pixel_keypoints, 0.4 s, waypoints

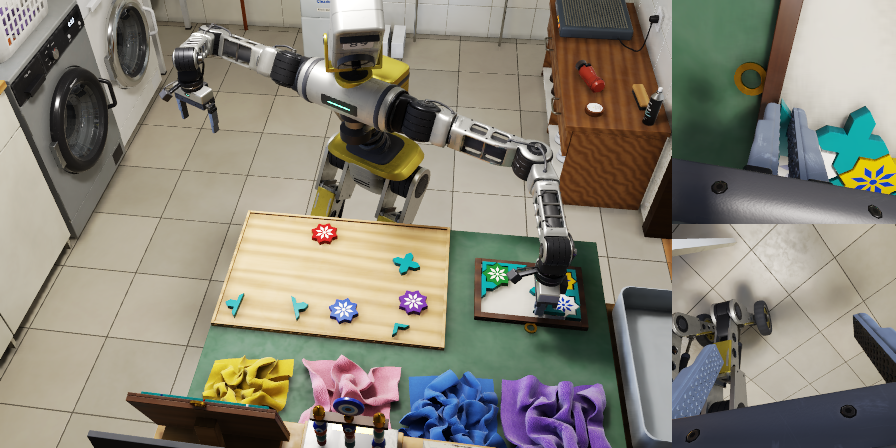R -395 -299 1993, 3 69 72, -81 -40 42, 110. L 496 205 1673, 3 69 72, 15 -72 68, 9. Base. Camera 1413, -3 -69 -72

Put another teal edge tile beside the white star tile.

R356294500 L708583507698624505699633509 B500500500
